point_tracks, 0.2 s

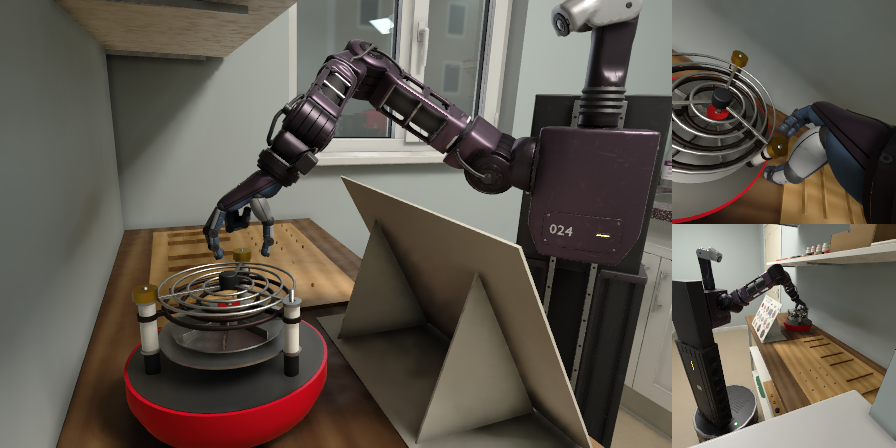R -136 38 632, -2 98 20, -99 1 -13, 52, tips 12 7 104, 20 71 105, 5 72 105, -9 34 52, -19 34 46. Base. Camera 375, 2 -97 -25
0: (238.9, 165.6, 0.608)
1: (266.4, 248.6, 0.637)
2: (215.6, 249.5, 0.628)
3: (0.012, 0.007, 0.104)
4: (0.020, 0.071, 0.105)
5: (0.005, 0.072, 0.105)
6: (-0.009, 0.034, 0.052)
7: (-0.019, 0.034, 0.046)
base: (0.000, 0.000, 0.000)

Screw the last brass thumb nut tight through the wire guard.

0: (239.0, 165.6, 0.608)
1: (266.6, 248.6, 0.637)
2: (215.6, 249.4, 0.628)
4: (0.020, 0.072, 0.105)
5: (0.006, 0.072, 0.105)
6: (-0.009, 0.034, 0.055)
7: (-0.018, 0.033, 0.049)
